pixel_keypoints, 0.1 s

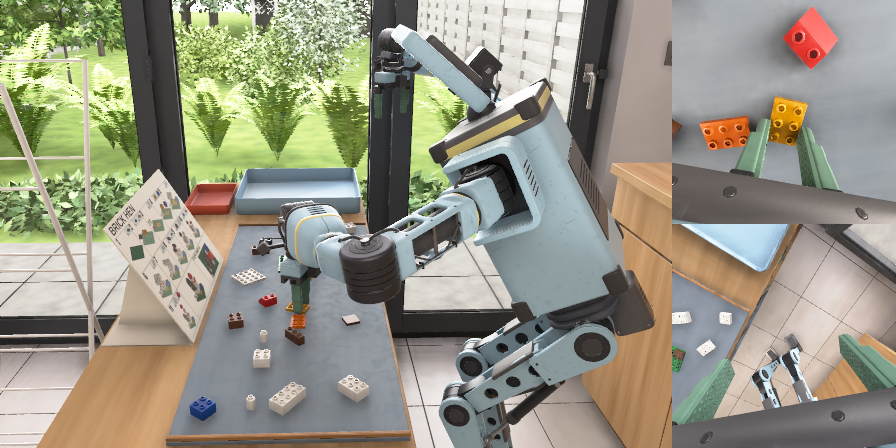R 170 -345 1805, 0 93 36, 70 -26 66, 110. L -80 181 1346, 0 93 37, 35 -34 87, 30. Base. Camera 1446, 0 -93 -36

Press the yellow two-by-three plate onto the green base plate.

R555272500 L463545500468611496461621505 B500500500
